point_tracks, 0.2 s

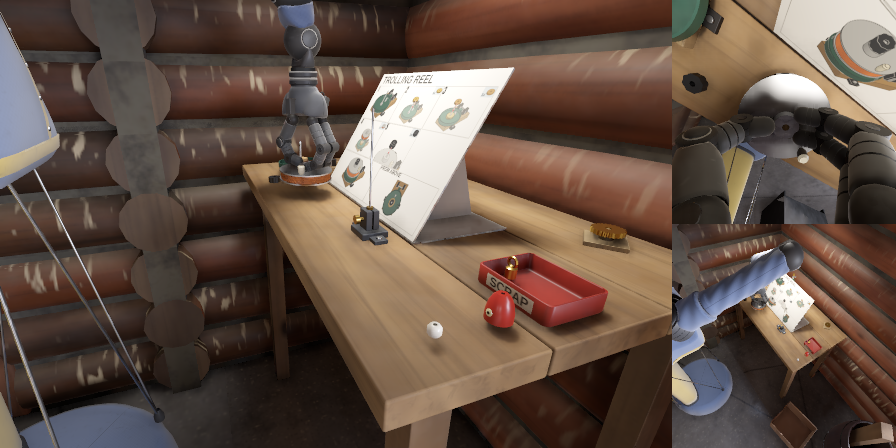R -70 -130 839, -1 93 36, 79 22 -57, 21, tips 0 -22 157, 15 20 160, -15 22 161. Base. Camera 1083, 0 -93 -36
0: (303.2, 112.4, 0.796)
1: (298.1, 165.4, 0.851)
2: (311.3, 167.8, 0.827)
3: (0.000, -0.022, 0.157)
4: (0.015, 0.020, 0.160)
5: (-0.015, 0.022, 0.161)
base: (0.000, 0.000, 0.000)

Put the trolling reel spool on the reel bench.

0: (304.3, 124.7, 0.797)
1: (301.6, 177.2, 0.848)
2: (309.8, 179.0, 0.832)
3: (0.000, -0.007, 0.149)
4: (0.015, 0.006, 0.152)
5: (-0.015, 0.005, 0.152)
